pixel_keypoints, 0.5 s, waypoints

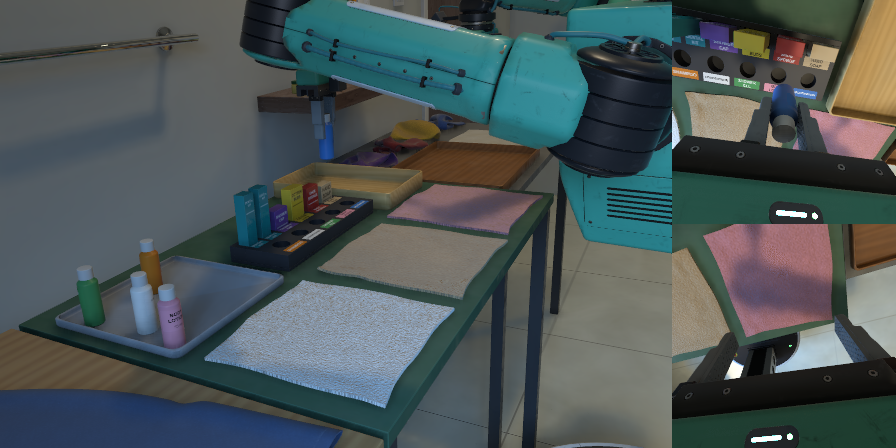R 280 -262 1254, 6 94 33, 57 -30 77, 110. L -21 -179 1209, 5 94 33, 48 -31 82, 28. Base. Camera 1173, -6 -94 -33

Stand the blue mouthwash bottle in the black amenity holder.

R639210500625311500650297500 L504303547512390544502397549 B500500500
